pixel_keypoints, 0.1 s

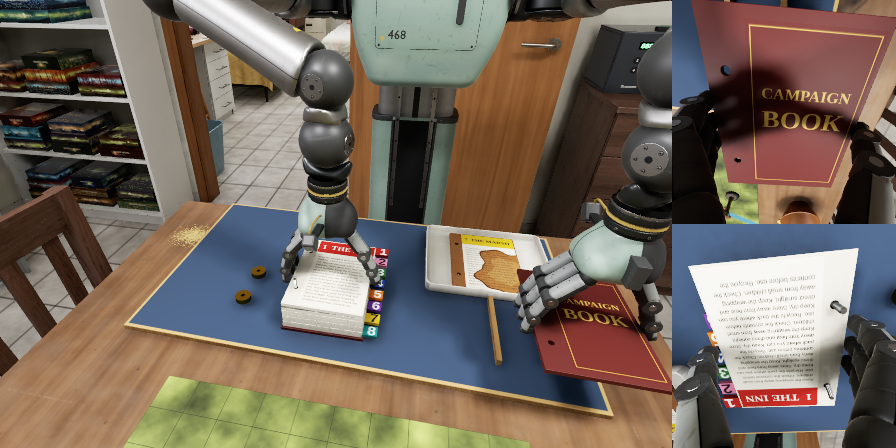R -11 81 674, 1 84 54, -98 -10 18, 126, tips 0 -78 144, 23 68 146, 0 69 147, -23 69 146. L 323 126 518, -2 84 55, 98 13 -16, 126, tips 0 78 143, 23 -72 146, 0 -72 146, -23 -72 146. Base. Camera 506, -1 -84 -54

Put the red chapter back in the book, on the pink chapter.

R487456479531559480450543482t500497498i500503500m500503500r500503500 L725512551749632547644608542t500481506i500508502m500513504r500510503 B500500500
